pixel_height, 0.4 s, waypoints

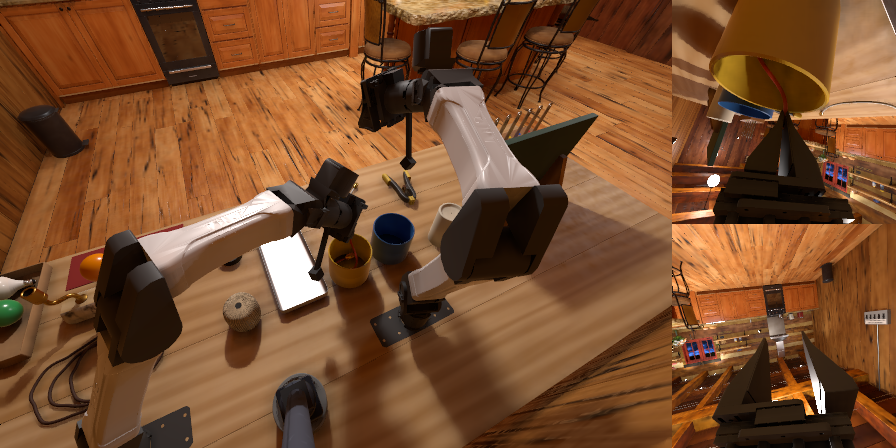R 78 338 595, -57 42 70, -76 4 -64, 45. L 34 531 405, 48 72 50, -78 8 62, 3. Camera 641, 0 77 64, 100 0 0

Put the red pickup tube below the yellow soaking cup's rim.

L350242089516537529497
